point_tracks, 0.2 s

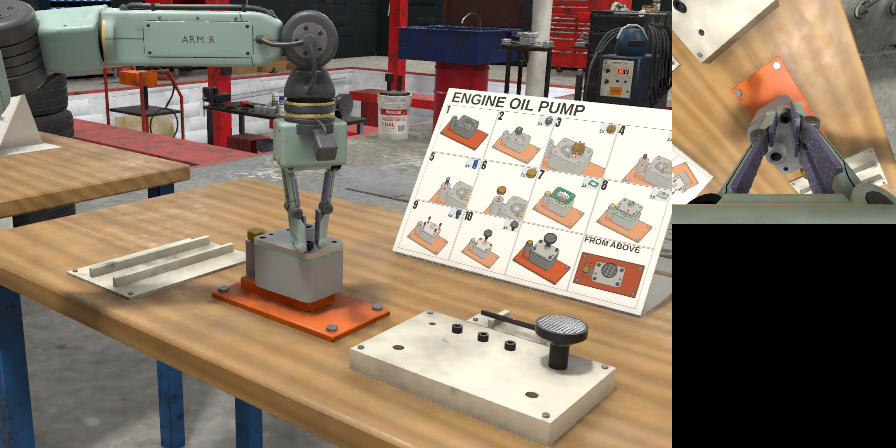R -34 13 1035, -1 96 27, -96 7 -28, 17. Base. Camera 420, 1 -96 -28
0: (308.7, 141.0, 1.003)
1: (322.3, 231.7, 1.041)
2: (294.8, 233.8, 1.030)
base: (0.000, 0.000, 0.000)

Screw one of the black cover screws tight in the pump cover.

0: (308.3, 140.8, 1.004)
1: (318.0, 229.9, 1.049)
2: (297.8, 235.4, 1.023)
